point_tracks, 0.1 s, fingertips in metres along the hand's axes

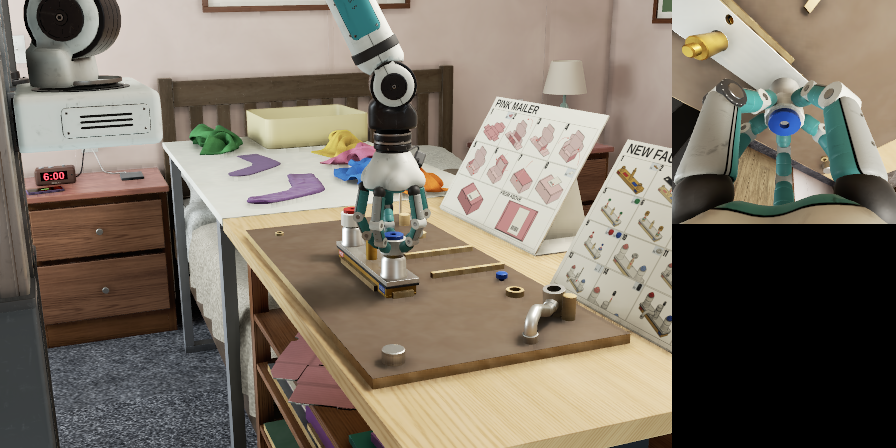R 93 27 1250, 2 97 26, 9 26 -96, 35, tips 0 -26 145, 25 -8 146, 15 22 145, -15 20 145, -24 -8 146. Base. Camera 457, -2 -97 -26
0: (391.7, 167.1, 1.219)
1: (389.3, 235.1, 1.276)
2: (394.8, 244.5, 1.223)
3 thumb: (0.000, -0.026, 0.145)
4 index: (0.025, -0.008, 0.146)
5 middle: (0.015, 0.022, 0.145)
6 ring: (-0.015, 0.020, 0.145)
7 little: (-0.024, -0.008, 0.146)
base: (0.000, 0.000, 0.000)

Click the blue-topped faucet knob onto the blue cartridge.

0: (391.1, 170.4, 1.220)
1: (389.5, 239.3, 1.271)
2: (393.6, 246.3, 1.232)
3 thumb: (0.000, 0.001, 0.128)
4 index: (-0.013, 0.007, 0.117)
5 middle: (-0.006, -0.011, 0.117)
6 ring: (0.007, -0.012, 0.117)
7 little: (0.016, 0.001, 0.116)
